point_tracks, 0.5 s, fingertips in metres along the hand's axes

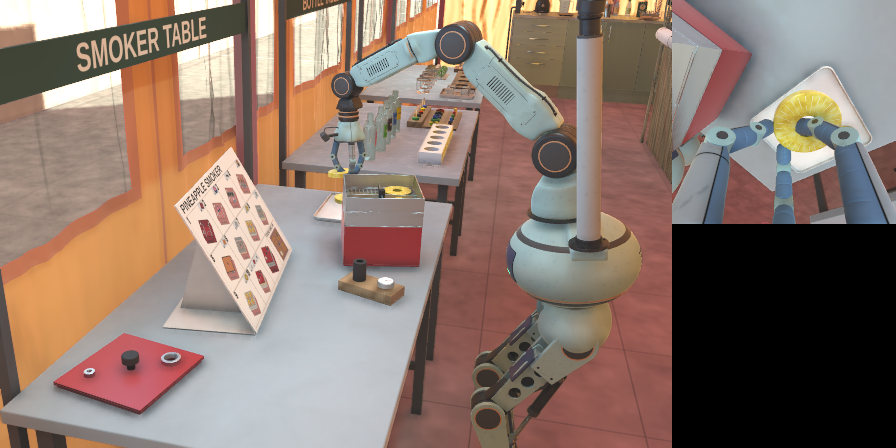R 41 -157 2088, 3 95 32, -14 -31 94, 26, tips 0 -21 146, 19 11 146, -18 10 146. Base. Camera 785, 2 -93 -37
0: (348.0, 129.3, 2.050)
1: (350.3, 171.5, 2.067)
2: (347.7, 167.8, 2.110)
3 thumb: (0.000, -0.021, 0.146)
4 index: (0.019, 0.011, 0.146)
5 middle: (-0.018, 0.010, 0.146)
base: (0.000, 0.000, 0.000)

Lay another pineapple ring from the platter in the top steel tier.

0: (355.4, 113.9, 1.943)
1: (359.5, 158.1, 1.957)
2: (360.4, 156.2, 1.987)
3 thumb: (0.000, -0.015, 0.144)
4 index: (0.010, 0.006, 0.142)
5 middle: (-0.010, 0.006, 0.143)
